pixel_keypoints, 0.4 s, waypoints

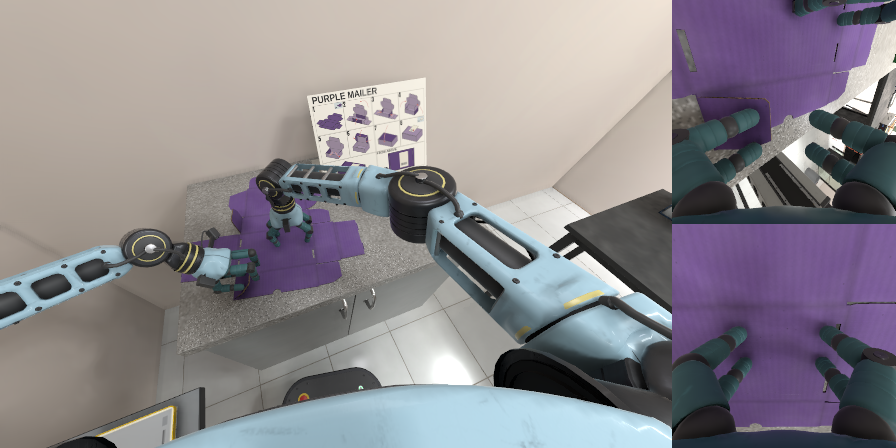R -130 36 665, 0 61 79, 98 -14 11, 70, tips 19 -44 130, 19 42 129, -19 42 129, -19 -43 130. L -203 128 548, 61 40 69, 78 -48 -40, 42, tips 19 29 113, 19 -29 114, -19 -29 113, -19 29 113. Base. Camera 563, 0 -61 -79

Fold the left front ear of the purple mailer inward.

R449482517439524514473517515t500500500i500501501m500501501r500493501 L377562541432573533415589537t500499500i500496501m500500499r500500500 B500500500
